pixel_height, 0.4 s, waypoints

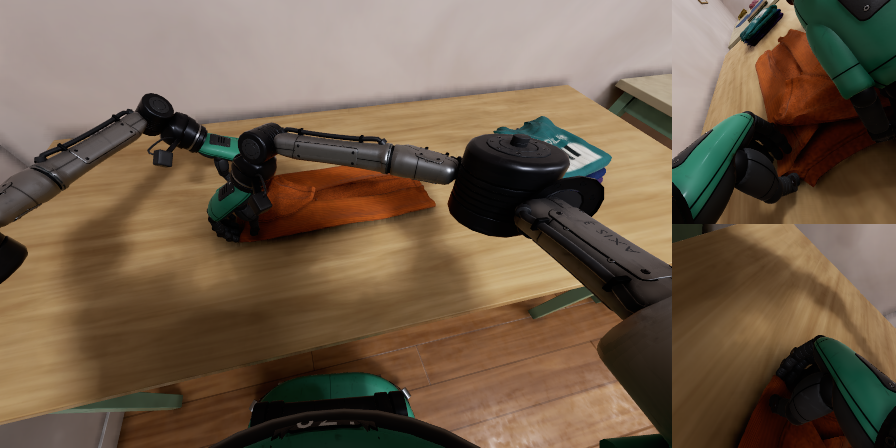R -193 445 297, 8 100 1, -97 8 -22, 23, tips 15 28 124, 21 65 126, 4 65 125, -13 65 122, -28 68 110. L -216 444 449, 9 100 2, -97 9 -22, 26, tips 15 -24 124, 21 -66 125, 4 -65 125, -13 -65 122, -27 -66 109. Base. Camera 461, 1 81 59, 100 -1 0

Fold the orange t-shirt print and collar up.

R247232013500500499486t500507500i500491500m500493500r500492500l500490499 L250182014500500499487t500493500i500507500m500506500r500508500l500507500 B500500500
